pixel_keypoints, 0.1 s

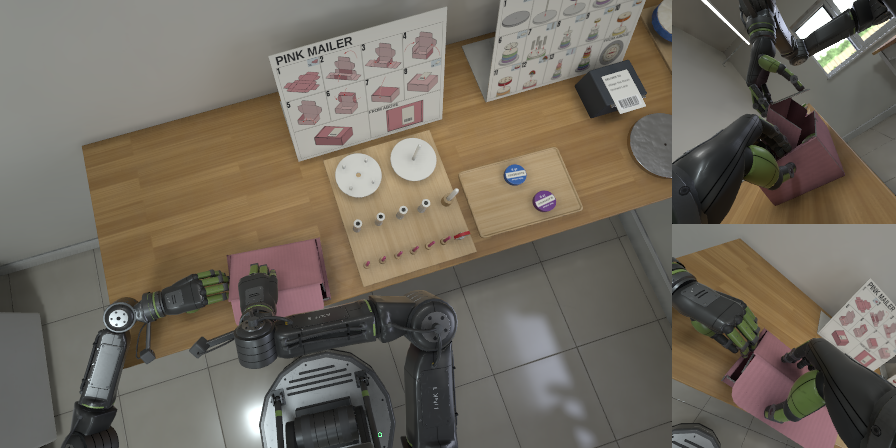R -167 164 879, 2 32 95, -25 -92 31, 77, tips 15 4 125, 21 92 128, 4 101 125, -13 96 121, -28 95 107. L -259 166 961, 66 -4 75, -69 35 63, 16, tips 15 -31 124, 21 -62 125, 5 -62 125, -12 -62 121, -28 -64 109. Base. Camera 1050, 0 -22 -97

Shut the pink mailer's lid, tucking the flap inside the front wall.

R409586516425633512417574513t500500500i500504499m500499500r500500500l500501499 L346617512390606507395602517t500500500i500500500m500514494r500499500l500500500 B500500500
